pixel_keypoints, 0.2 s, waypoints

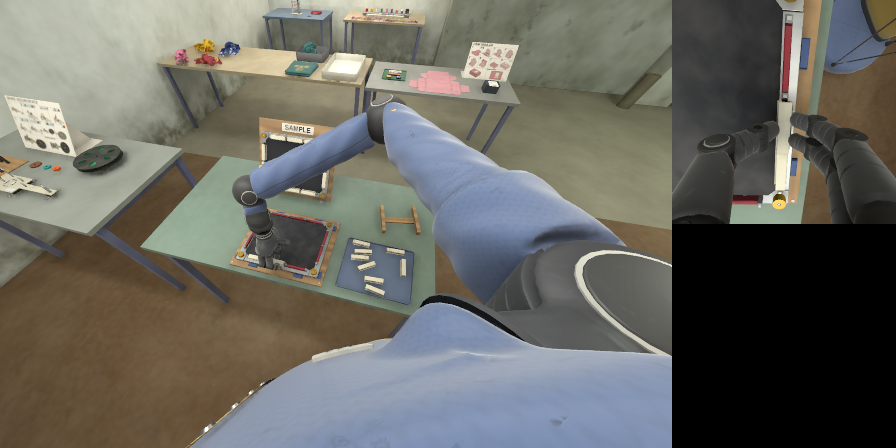R -246 143 903, -2 62 78, -26 75 -60, 12, tips 0 -17 176, 15 17 178, -15 17 178. Base. Camera 873, 0 -60 -80

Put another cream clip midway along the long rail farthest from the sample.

R433529511440550506438556514t500511496i500492497m500492497 B500500500
